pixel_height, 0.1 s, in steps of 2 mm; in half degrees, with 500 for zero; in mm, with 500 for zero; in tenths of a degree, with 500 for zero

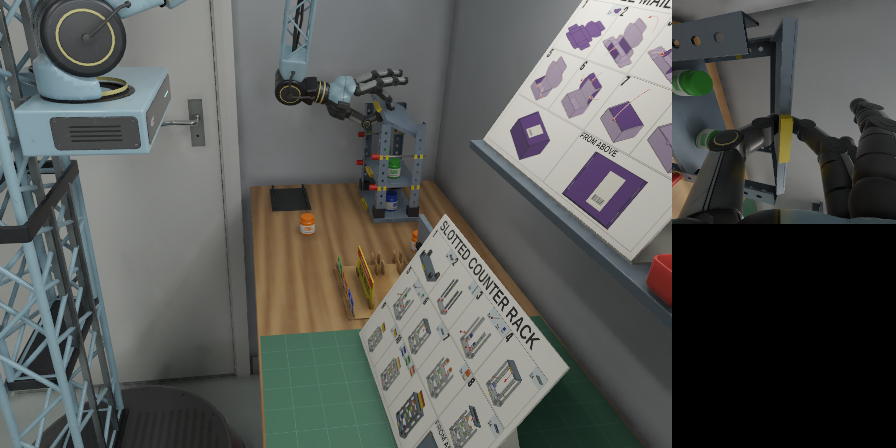R 153 411 1519, 95 25 17, 27 -96 -8, 0, tips 0 -13 175, 30 95 176, 0 7 176, -30 95 176. Base. Camera 1509, 1 45 89, 100 -3 0

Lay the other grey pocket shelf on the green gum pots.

R385112543500500500500t500521489m500470483r500500500 B500500500
